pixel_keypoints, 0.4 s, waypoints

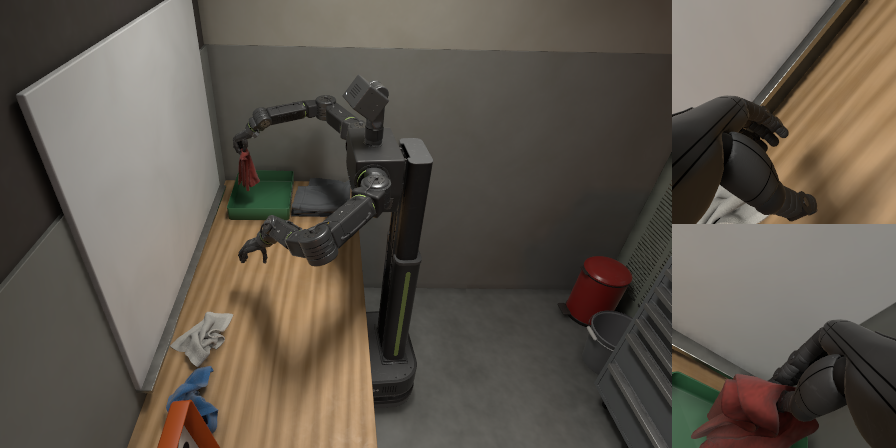R -430 -321 2026, -9 81 59, -99 -15 6, 0, tips 2 30 103, 17 37 104, 4 45 107, -12 40 103, -23 40 92. L -296 128 1647, -2 80 60, 97 16 -17, 59, tips 12 -3 104, 18 -76 105, 3 -75 105, -11 -76 102, -23 -74 92. Base. Camera 1254, 2 -81 -59

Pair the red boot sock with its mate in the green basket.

R405343573406378570401376570t516540476i497481488m500485492r502494497l499500500 L416512500430553500408548501i500500500m500499500r500499500l499497499 B500500500
